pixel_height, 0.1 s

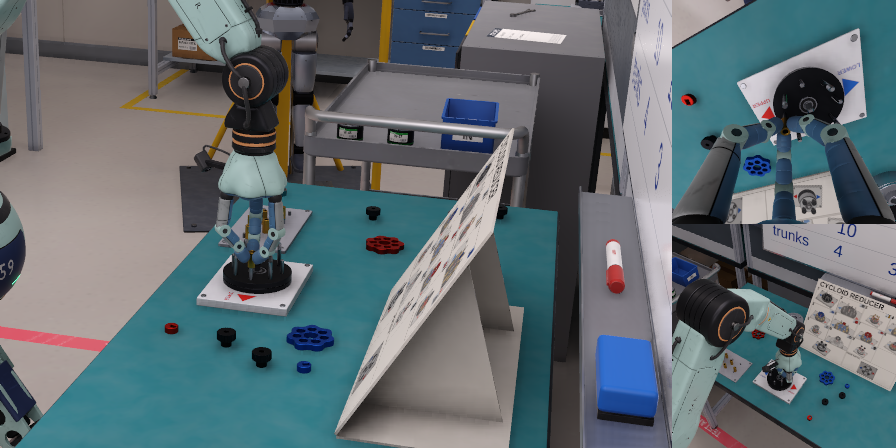R -92 585 1466, 0 100 0, 90 0 44, 6, tips 0 -10 146, 11 6 146, -10 6 147. Base. Camera 656, 2 34 94, 100 -5 0

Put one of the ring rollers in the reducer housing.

R250254066500500500494t500510495i487494492m514493492
